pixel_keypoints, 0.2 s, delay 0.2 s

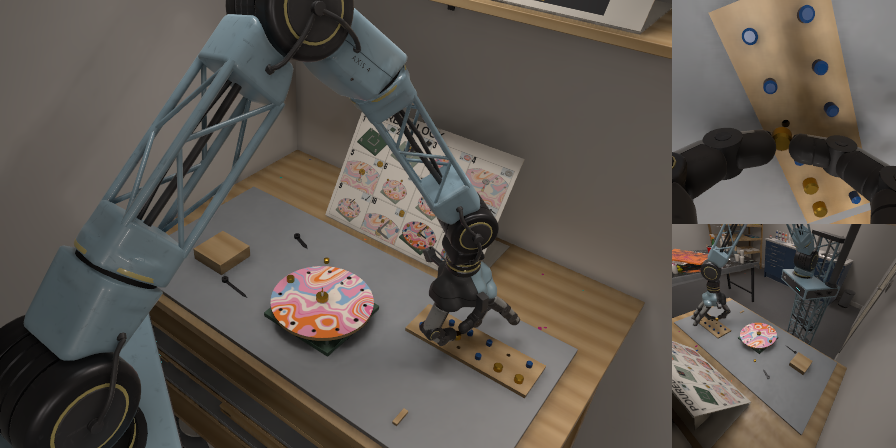R 232 208 1170, 7 77 63, 88 -35 33, 9, tips 0 -18 159, 30 111 168, 0 14 160, -30 111 168. Camera 1778, 2 -80 -59

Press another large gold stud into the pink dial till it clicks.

R582569484577640487585633485t500513492i500488507m500482489r500488506
